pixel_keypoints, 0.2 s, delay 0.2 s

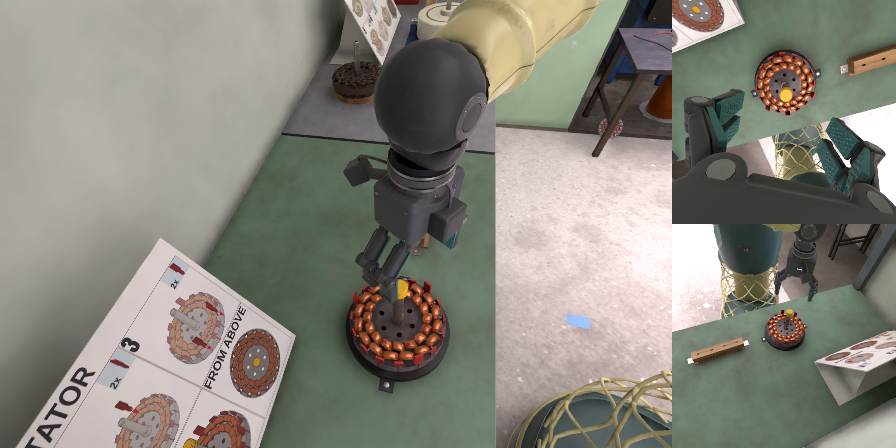R 96 45 469, 10 63 77, 75 -55 36, 100. Camera 640, -9 -64 -76

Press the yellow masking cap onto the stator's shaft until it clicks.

done
